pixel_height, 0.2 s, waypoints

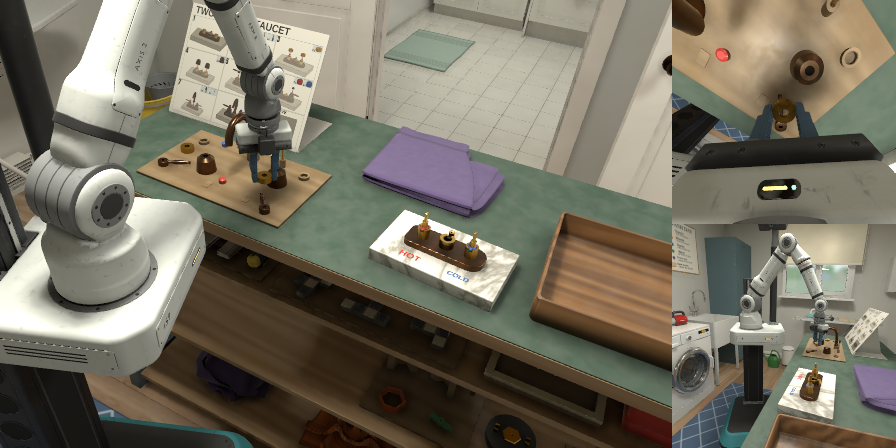R -120 686 1043, -1 100 1, 96 0 28, 32. Base. Camera 753, 3 61 79, 100 -6 0

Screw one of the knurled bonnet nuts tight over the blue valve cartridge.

R283174086500487499468 B500500500
